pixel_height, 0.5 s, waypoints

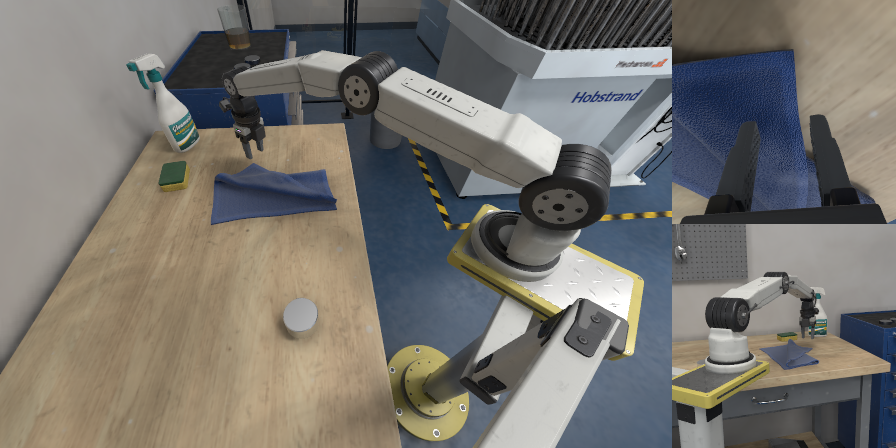R -232 459 652, -6 100 4, 55 0 83, 34. Camera 531, 0 77 64, 100 0 0

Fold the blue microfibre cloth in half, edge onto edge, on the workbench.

R256164014505503506500
